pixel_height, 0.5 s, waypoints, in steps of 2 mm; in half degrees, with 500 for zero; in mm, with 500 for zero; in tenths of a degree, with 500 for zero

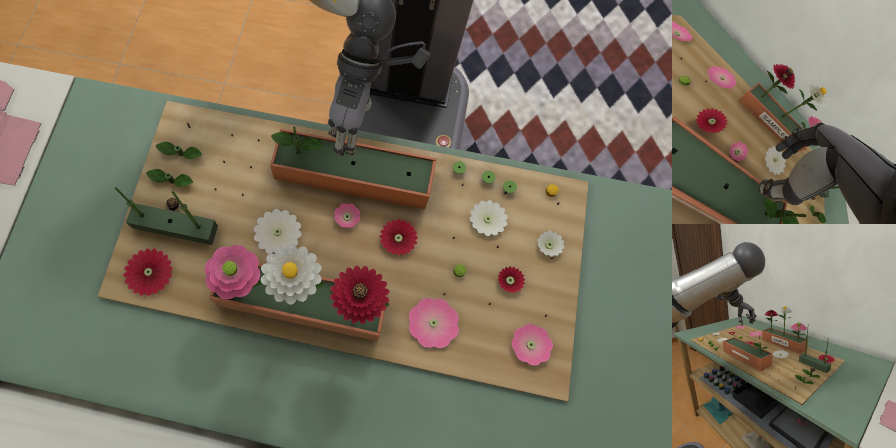R 15 874 453, 0 100 0, -36 0 -93, 39, tips 12 14 105, 20 65 106, 5 66 106, -8 34 55. Base. Camera 1859, -1 95 32, 100 1 0

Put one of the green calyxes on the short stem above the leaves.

R353134492500500500499t500500500i500500500m500500500r500500499 B519644501
